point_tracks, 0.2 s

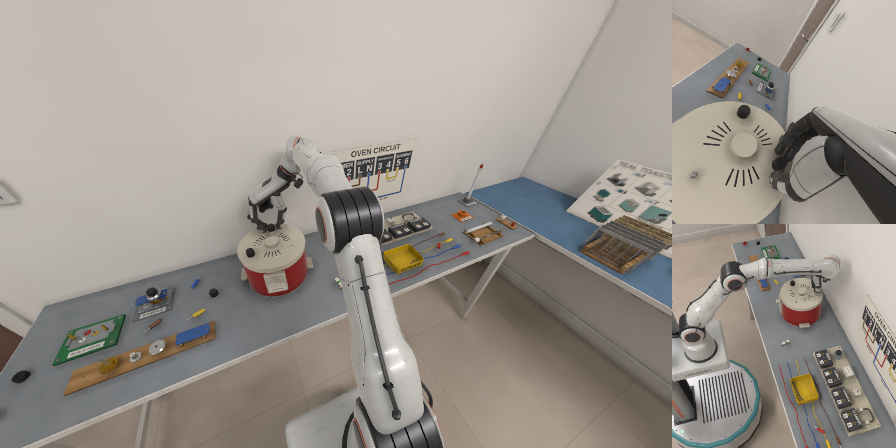R -238 4 823, 1 80 60, -99 10 -13, 30, tips 22 41 177, 34 92 178, 8 92 177, -14 60 81, -32 59 74. Camera 682, 0 -79 -61
0: (263.8, 195.6, 0.752)
1: (277.0, 223.5, 0.826)
2: (263.2, 224.9, 0.820)
3: (0.022, 0.041, 0.177)
4: (0.034, 0.092, 0.178)
5: (0.008, 0.092, 0.177)
6: (-0.014, 0.060, 0.081)
7: (-0.032, 0.059, 0.074)

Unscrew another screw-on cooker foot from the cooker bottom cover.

0: (263.7, 195.6, 0.749)
1: (277.0, 224.8, 0.818)
2: (263.0, 223.4, 0.825)
3: (0.022, 0.038, 0.176)
4: (0.034, 0.094, 0.178)
5: (0.008, 0.093, 0.177)
6: (-0.014, 0.057, 0.087)
7: (-0.030, 0.056, 0.079)
